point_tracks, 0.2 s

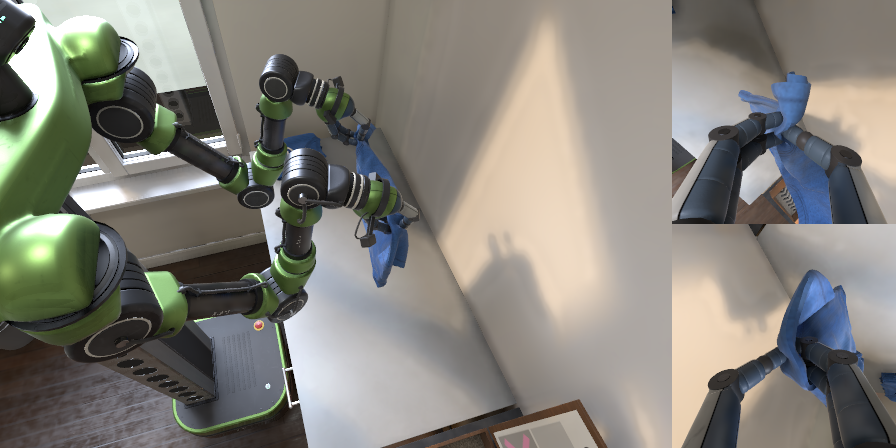R 128 0 728, 53 35 77, -84 9 53, 0, tips 0 -5 141, 12 6 144, -12 7 144. L 53 -212 909, 51 44 74, 84 -5 -54, 0, tips 0 7 142, 12 -8 145, -12 -7 144. Base. Camera 1925, 1 -56 -83
0: (372.5, 198.4, 0.636)
1: (404.9, 222.7, 0.723)
2: (395.3, 223.6, 0.734)
3: (0.000, -0.005, 0.141)
4: (0.012, 0.006, 0.144)
5: (-0.012, 0.007, 0.144)
10: (331.6, 103.1, 0.820)
11: (360.3, 135.6, 0.904)
12: (353.2, 137.0, 0.914)
13: (0.000, 0.007, 0.142)
14: (0.012, -0.008, 0.145)
15: (-0.012, -0.007, 0.144)
base: (0.000, 0.000, 0.000)

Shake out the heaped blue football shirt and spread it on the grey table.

0: (368.4, 188.2, 0.639)
1: (402.7, 212.6, 0.724)
2: (393.3, 214.2, 0.735)
3: (0.000, 0.008, 0.134)
4: (0.012, -0.004, 0.140)
5: (-0.012, -0.004, 0.139)
10: (331.7, 108.6, 0.852)
11: (359.9, 142.7, 0.928)
12: (353.0, 144.5, 0.939)
13: (0.000, -0.006, 0.135)
14: (0.012, 0.004, 0.139)
15: (-0.012, 0.004, 0.139)
